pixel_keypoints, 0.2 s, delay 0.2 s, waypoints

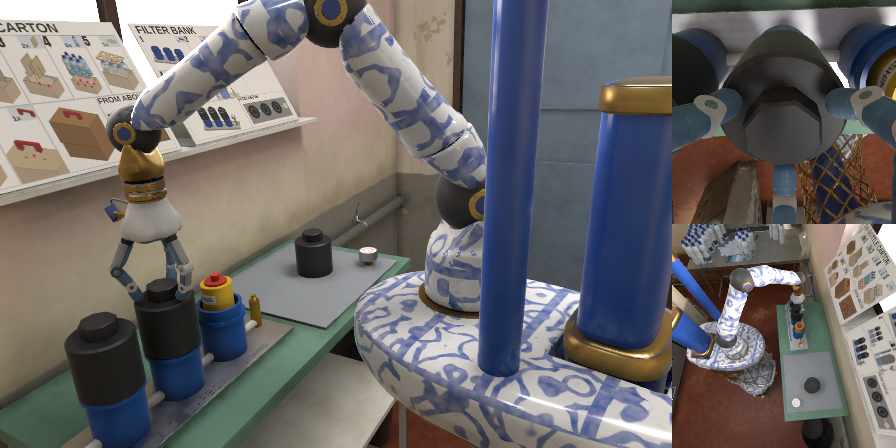R -279 101 797, 5 94 33, 87 -21 46, 61, tips 0 -39 146, 33 19 147, -33 20 147. Base. Camera 541, -5 -94 -32

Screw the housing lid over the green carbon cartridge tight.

R315487500312611472341575525t500500500i501500500m500500500 B500500500
